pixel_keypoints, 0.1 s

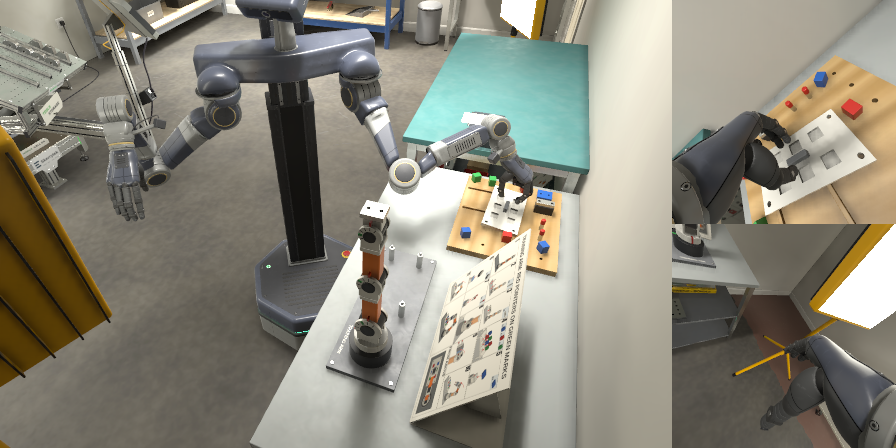R -509 -60 1157, 4 74 67, 18 66 -73, 96, tips 15 -12 123, 21 106 124, 4 106 125, -13 107 122, -28 104 102. L 549 -87 1387, -5 71 70, -90 -34 28, 35, tips 15 -22 125, 24 -72 126, 7 -72 126, -10 -40 66, -21 -39 60. Base. Camera 972, -3 -74 -67

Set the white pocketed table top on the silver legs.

R291408500 L684413503664456502679462504t500494500i500506500m499506500r500500499l501500499 B500500500
